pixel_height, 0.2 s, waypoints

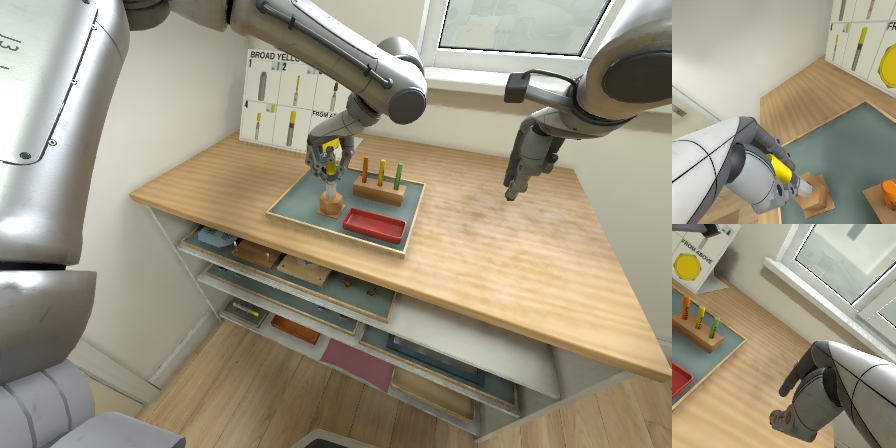R 282 234 348, 0 100 0, 39 0 92, 10, tips 15 31 134, 17 69 135, 7 47 80, -11 43 71. L -11 300 495, 0 100 0, 97 0 -24, 12, tips 16 -36 134, 26 -64 136, 6 -64 135, -11 -47 60. Base. Camera 415, 0 68 74, 100 0 0

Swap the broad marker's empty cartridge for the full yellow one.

R510184182500500500501t500500500i500501500m499500500r500500500 L330168124500498500488t499484495i498510497m500507497r500500500 B500500500
